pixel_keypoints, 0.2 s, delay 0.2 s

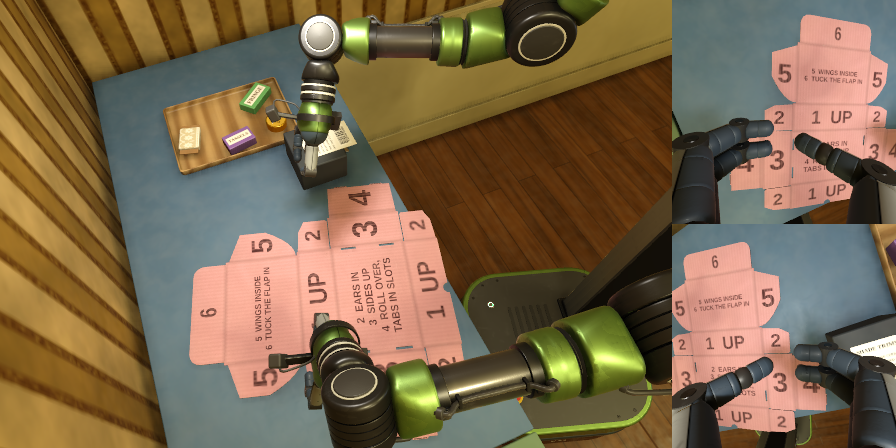R -63 -107 945, -21 66 72, -12 -75 65, 20, tips 0 -19 130, 12 18 130, -12 18 130. L -31 214 749, -24 36 90, -4 -93 37, 20, tips 0 19 129, 12 -18 131, -12 -18 131. Base. Camera 921, -3 -52 -86

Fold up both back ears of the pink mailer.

R479365542469447537468423540t500500500i500500499m500500499 L498706556481702547481736550t500500500i500500500m500500500 B500500500
